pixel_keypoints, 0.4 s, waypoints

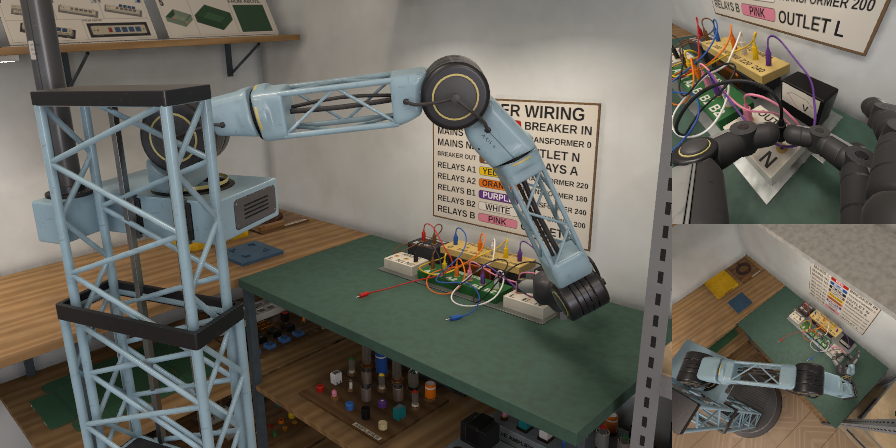R 500 144 1467, 11 4 99, 99 0 -11, 3, tips 0 -17 159, 30 94 176, 0 10 160, -30 94 176. Camera 1505, -5 -96 -29

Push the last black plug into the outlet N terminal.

R721601498705594498712594498t500517489m500476483
